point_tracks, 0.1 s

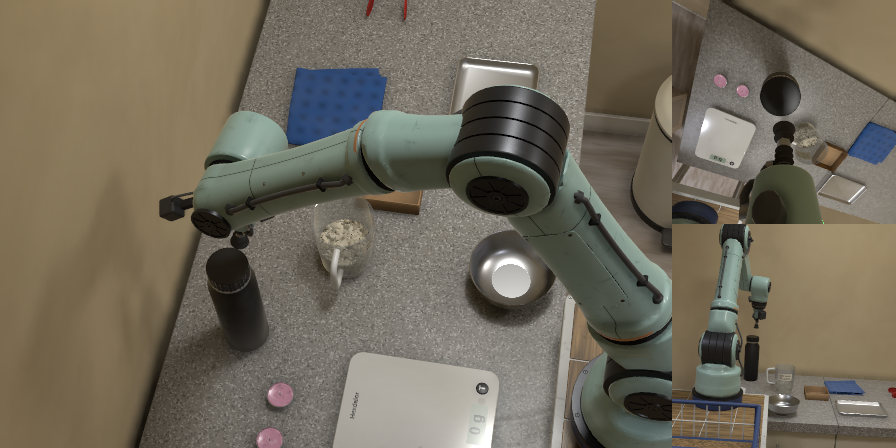R -127 23 1481, -12 53 84, -48 -77 42, 40. Camera 1522, -6 -52 -85
0: (243.2, 189.6, 1.380)
1: (248.7, 258.1, 1.468)
2: (228.7, 222.9, 1.493)

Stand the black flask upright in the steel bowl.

0: (215.5, 198.0, 1.381)
1: (236.3, 264.2, 1.470)
2: (216.9, 230.1, 1.498)
